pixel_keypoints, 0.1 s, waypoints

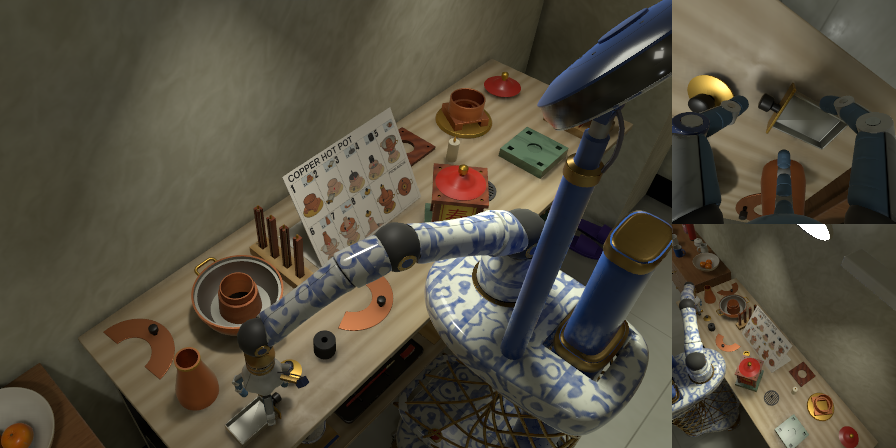R -157 392 1382, 0 68 73, -71 52 -48, 90, tips 0 -53 147, 46 27 147, -46 26 147. Base. Camera 1339, 0 -68 -73

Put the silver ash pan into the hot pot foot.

R427728520446746516414787522t500506500i493496500m506496500 B500500500
